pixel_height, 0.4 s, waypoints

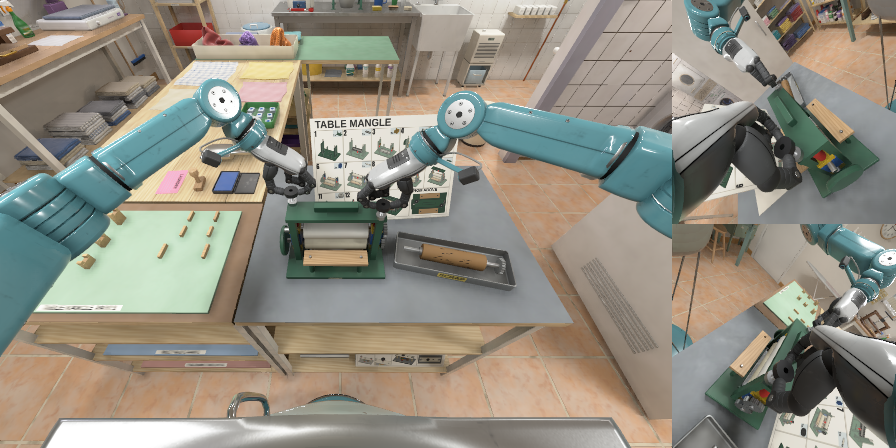R 99 387 367, 0 100 0, -100 0 0, 14, tips 17 26 106, 17 66 108, 6 45 62. L -99 387 410, 0 100 -1, -100 0 0, 14, tips 17 -26 107, 17 -66 108, 6 -45 63. Base. Head 0 50. Camera 594, 0 77 64, 100 0 0

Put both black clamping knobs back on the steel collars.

R380211197500500500486t500506497i501491497m500500500 L292197197500500500486t500495498i501508497m500500501 E500500
